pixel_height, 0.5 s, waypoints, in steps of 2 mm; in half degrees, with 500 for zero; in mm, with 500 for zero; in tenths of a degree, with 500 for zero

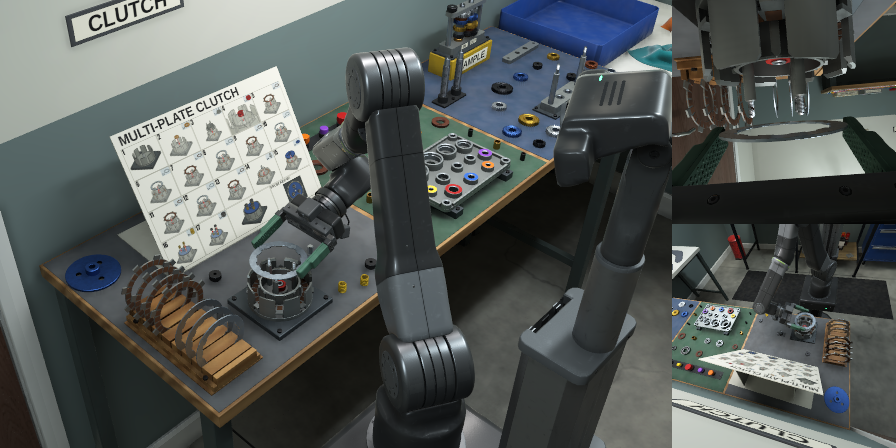R -80 967 1129, -63 34 -70, 74 0 -67, 107. Base. Camera 1945, 1 62 79, 100 -2 0

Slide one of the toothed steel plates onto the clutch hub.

R279257488501500500473 B500500500
